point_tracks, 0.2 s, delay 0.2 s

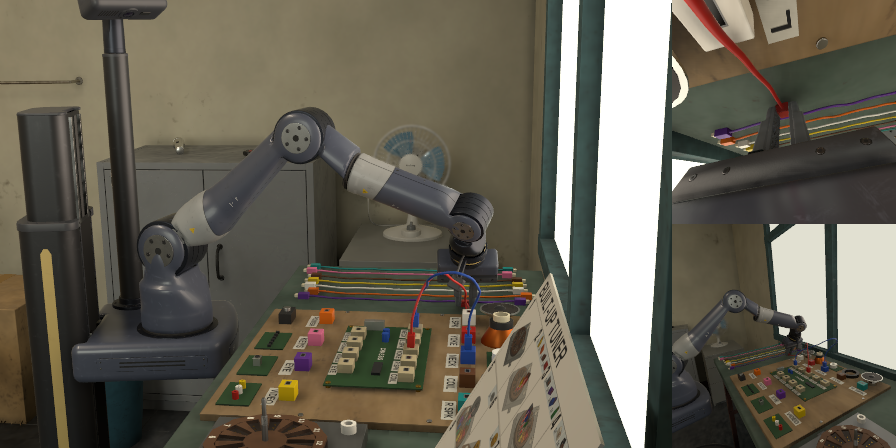R 252 146 1696, 7 71 70, -100 0 9, 15. Base. Camera 1317, -2 -98 -22
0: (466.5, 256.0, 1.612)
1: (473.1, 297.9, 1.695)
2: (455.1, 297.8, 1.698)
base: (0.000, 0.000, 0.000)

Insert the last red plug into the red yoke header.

0: (463.1, 212.6, 1.597)
1: (469.5, 257.5, 1.678)
2: (459.1, 258.6, 1.679)
